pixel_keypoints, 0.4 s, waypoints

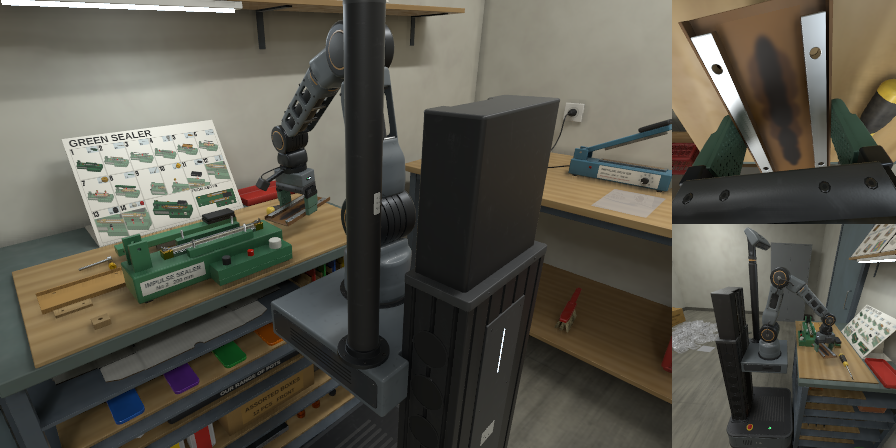R -102 -51 1118, 7 89 46, -81 -22 55, 81. Base. Camera 467, -2 -92 -39

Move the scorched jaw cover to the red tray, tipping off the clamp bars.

R457431514477496520452486513 B500500500
